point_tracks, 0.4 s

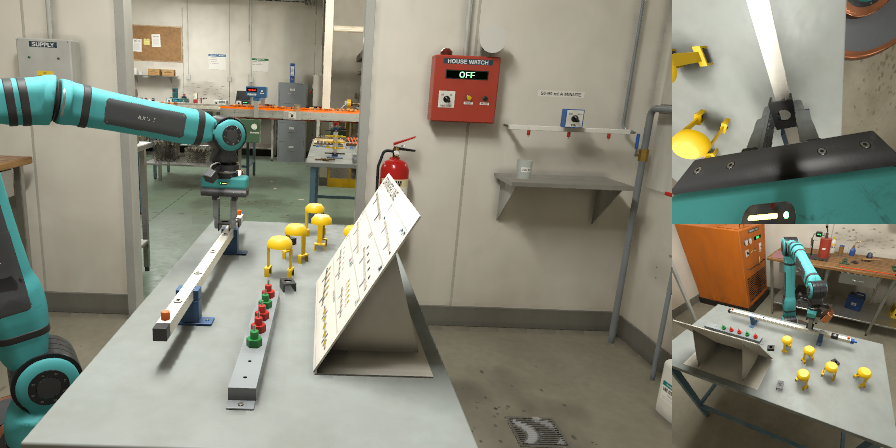R -278 -1 1401, -5 97 24, -100 -4 -2, 28. Camera 446, 4 -97 -24
0: (224.1, 175.1, 1.372)
1: (233.8, 222.9, 1.401)
2: (214.5, 222.1, 1.400)

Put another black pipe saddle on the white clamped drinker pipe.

0: (223.7, 178.9, 1.373)
1: (231.5, 226.5, 1.403)
2: (216.1, 225.9, 1.402)
